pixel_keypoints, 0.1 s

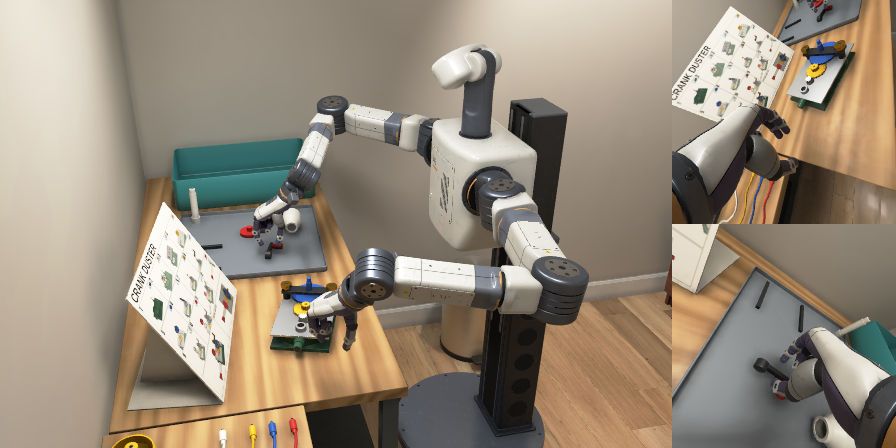R -187 48 1856, 2 90 44, -100 -1 6, 17, tips 15 24 125, 16 69 126, 6 44 73, -10 41 63, -22 39 59. L -1 226 1303, 2 89 46, 78 27 -57, 40, tips 15 -20 124, 23 -75 125, 6 -75 125, -10 -41 65, -22 -39 59. Base. Camera 926, -2 -89 -45

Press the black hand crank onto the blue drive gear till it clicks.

R432462494442518500426519497t500498500i500502500m500501501r500500502l500500501 L497593500511679499486660501t500500500i500500500m500500500r500500500l500500499 B500500500
